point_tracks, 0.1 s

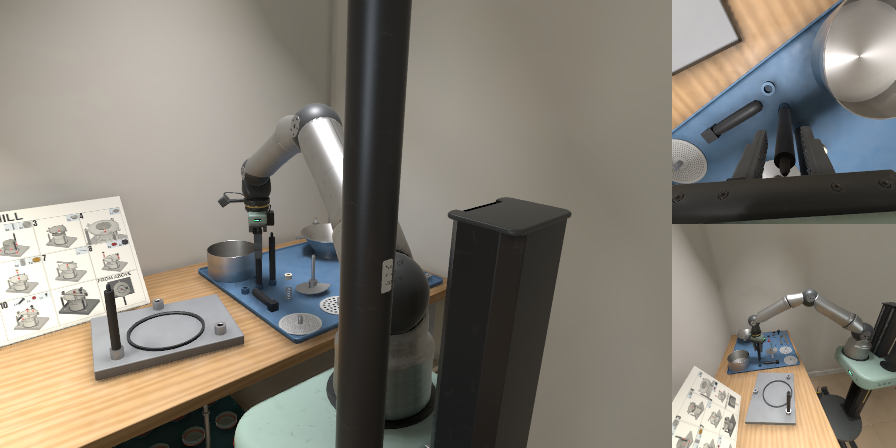R -215 76 1258, -2 96 29, -18 -29 94, 36. Base. Camera 567, 2 -96 -29
0: (256.1, 208.4, 1.223)
1: (257.5, 254.0, 1.232)
2: (257.1, 246.9, 1.284)
base: (0.000, 0.000, 0.000)

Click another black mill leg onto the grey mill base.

0: (256.2, 213.8, 1.227)
1: (257.6, 259.1, 1.236)
2: (257.2, 251.9, 1.289)
